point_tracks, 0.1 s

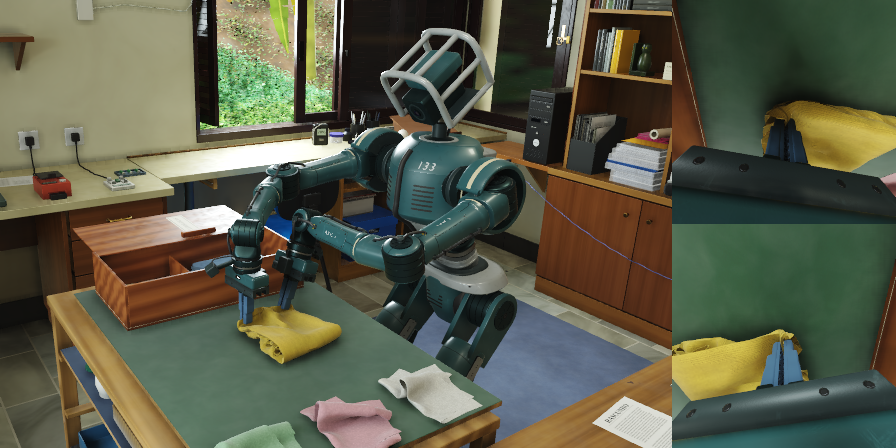R -209 218 1562, -5 95 31, -68 -26 69, 3. L -126 194 1633, -28 96 7, 69 25 -68, 3. Base. Camera 764, 3 -95 -32
0: (245.9, 268.5, 1.525)
1: (248.1, 318.0, 1.554)
2: (242.4, 314.5, 1.570)
10: (296.8, 255.6, 1.624)
11: (286.3, 304.2, 1.625)
12: (280.3, 301.0, 1.641)
base: (0.000, 0.000, 0.000)

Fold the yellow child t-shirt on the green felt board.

0: (245.9, 266.2, 1.522)
1: (248.0, 315.7, 1.552)
2: (242.8, 312.6, 1.566)
10: (298.4, 253.6, 1.625)
11: (287.5, 302.2, 1.623)
12: (281.0, 298.9, 1.640)
